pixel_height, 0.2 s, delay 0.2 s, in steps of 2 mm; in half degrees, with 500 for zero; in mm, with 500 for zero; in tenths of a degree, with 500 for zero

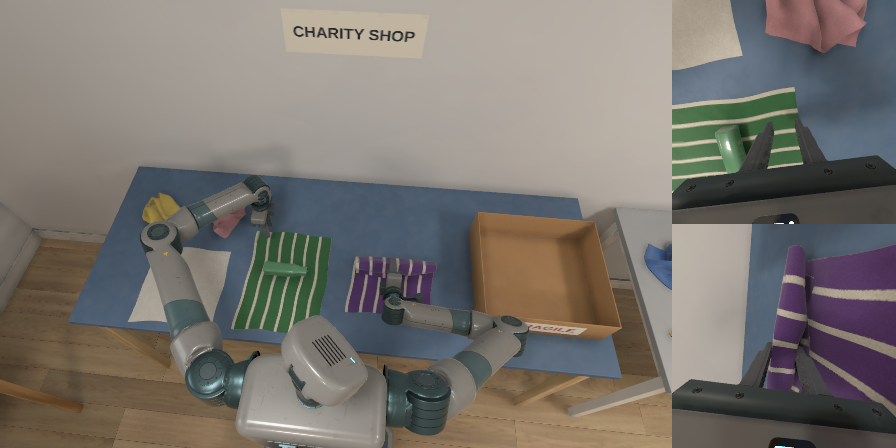R 183 1388 677, 9 53 84, -5 85 -53, 42. L -281 1342 820, 0 100 0, 11 0 99, 39. Base. Camera 2245, -1 85 53, 100 2 0

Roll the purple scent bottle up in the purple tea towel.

R391265431500500500523 L267228451 B500500500
